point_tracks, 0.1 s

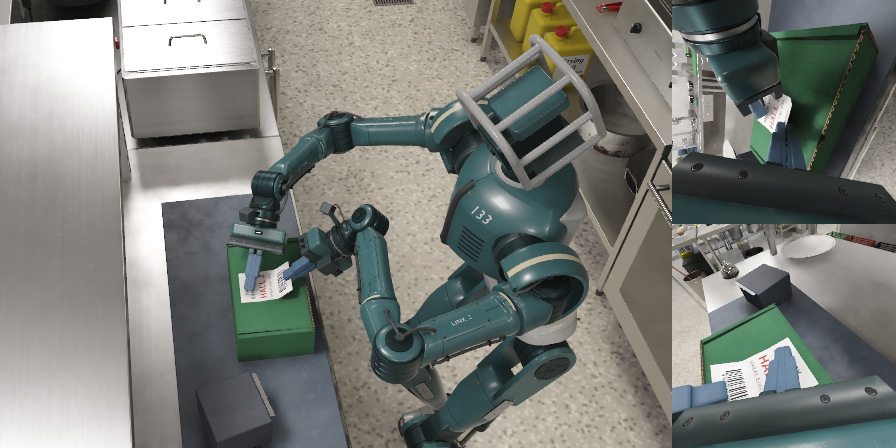R -176 125 1778, -18 98 -12, -98 -17 8, 0. L -94 105 1783, -77 51 39, 62 44 65, 0. Base. Camera 1525, 5 -67 -74
0: (260.2, 226.6, 1.792)
1: (253.8, 284.6, 1.777)
2: (244.3, 282.9, 1.779)
10: (334.1, 244.9, 1.735)
11: (292.6, 275.9, 1.789)
12: (286.2, 271.9, 1.776)
base: (0.000, 0.000, 0.000)

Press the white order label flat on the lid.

0: (260.2, 228.1, 1.795)
1: (253.9, 286.0, 1.781)
2: (244.4, 284.3, 1.782)
